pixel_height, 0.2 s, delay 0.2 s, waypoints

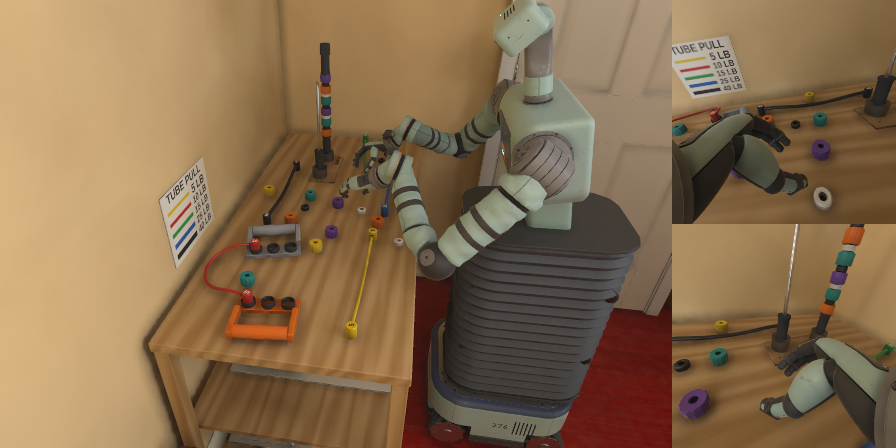R 79 677 1387, -49 81 -34, -56 0 83, 42, tips 13 12 104, 18 67 106, 3 67 106. L 55 677 1211, -6 81 59, 100 1 10, 42, tips 12 -12 105, 18 -66 105, 4 -67 106. Base. Camera 773, 0 55 84, 100 1 0

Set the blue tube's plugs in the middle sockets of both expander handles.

R372160106500489501501t500500500i500500500m500500500 L379197081500524500501t500500500i500500500m500500500 B500500500
